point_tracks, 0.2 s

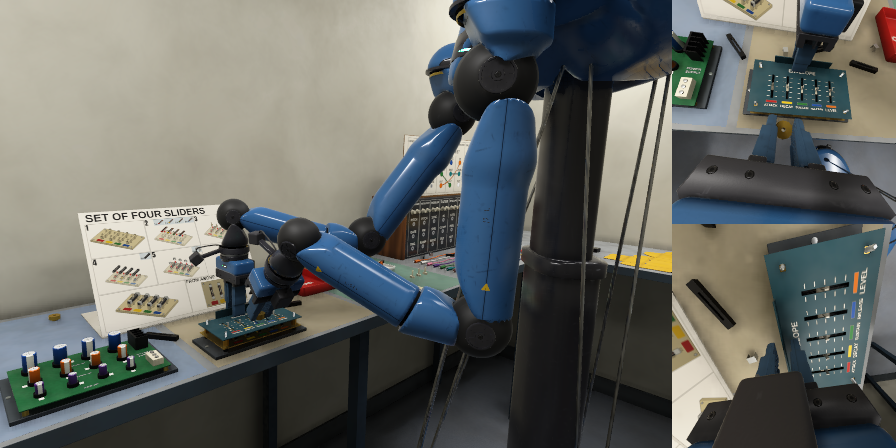R -238 200 994, -2 99 15, 68 12 -72, 20. L -155 176 856, -41 67 62, 79 -7 61, 22. Base. Camera 408, 2 -99 -15
0: (233.4, 258.3, 0.976)
1: (230.0, 305.7, 1.009)
2: (238.7, 310.2, 0.980)
10: (278.3, 274.4, 0.782)
11: (268.0, 307.4, 0.869)
12: (249.3, 311.6, 0.843)
base: (0.000, 0.000, 0.000)

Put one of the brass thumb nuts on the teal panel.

0: (233.4, 258.6, 0.977)
1: (229.9, 306.0, 1.009)
2: (238.9, 310.6, 0.979)
10: (278.3, 274.3, 0.782)
11: (263.2, 308.4, 0.863)
12: (254.3, 310.3, 0.850)
